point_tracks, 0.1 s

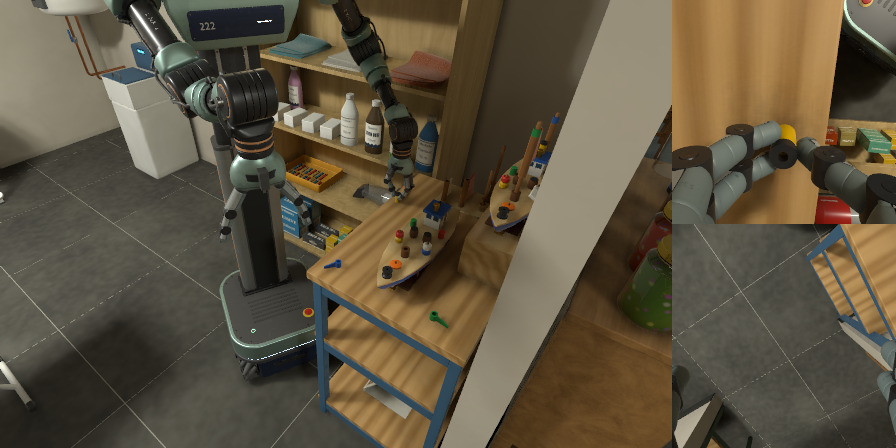R -127 1 704, 0 79 62, 92 -24 31, 126, tips 0 -75 146, 12 74 147, -12 74 147. L 215 -104 1344, 3 80 60, -80 -34 50, 9, tips 0 16 146, 12 -10 147, -12 -11 147. Base. Camera 785, 0 -79 -62
0: (256.6, 165.2, 0.629)
1: (224.2, 233.4, 0.681)
2: (303.1, 213.9, 0.726)
3: (0.000, -0.075, 0.146)
4: (0.012, 0.074, 0.147)
5: (-0.012, 0.074, 0.147)
10: (399.7, 162.0, 1.272)
11: (393.5, 191.7, 1.351)
12: (401.0, 194.3, 1.337)
13: (0.000, 0.016, 0.146)
14: (0.012, -0.010, 0.147)
15: (-0.012, -0.011, 0.147)
base: (0.000, 0.000, 0.000)

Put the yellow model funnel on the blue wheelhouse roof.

0: (256.6, 165.3, 0.629)
1: (224.2, 233.5, 0.681)
2: (303.1, 213.9, 0.726)
10: (402.9, 156.8, 1.246)
11: (397.6, 187.8, 1.323)
12: (402.8, 189.5, 1.313)
13: (0.000, -0.001, 0.139)
14: (0.012, 0.000, 0.142)
15: (-0.012, 0.001, 0.142)
